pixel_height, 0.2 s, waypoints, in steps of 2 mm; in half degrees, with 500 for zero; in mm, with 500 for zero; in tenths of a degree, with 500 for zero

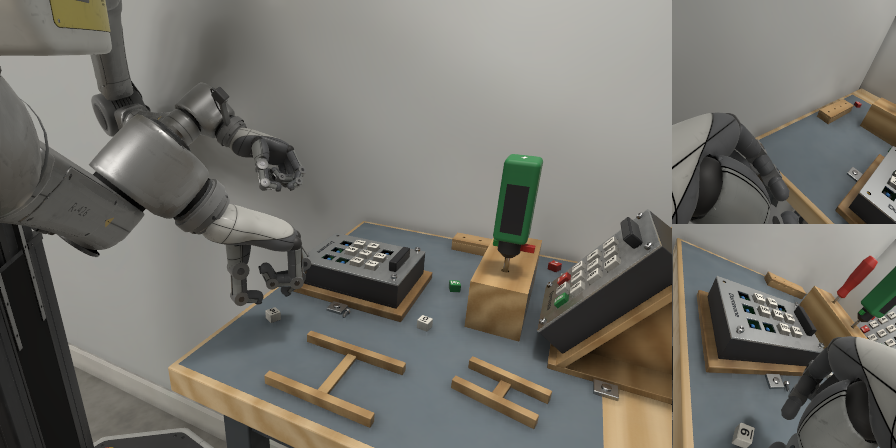R -81 304 512, 8 100 4, 93 -9 37, 11, tips 17 31 122, 18 71 124, 7 47 80, -11 44 71. L -95 250 818, 32 69 -65, -85 -9 -52, 3, tips 17 -36 122, 18 -65 124, 7 -47 81, -11 -44 71. Base. Camera 1230, 0 36 93, 100 -1 0

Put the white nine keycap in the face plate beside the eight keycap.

R273290463500501500496t500502500i500498500m500500500r500500500 L284188490500500500501t500501500i500500500m500500500r500500501 B501499500
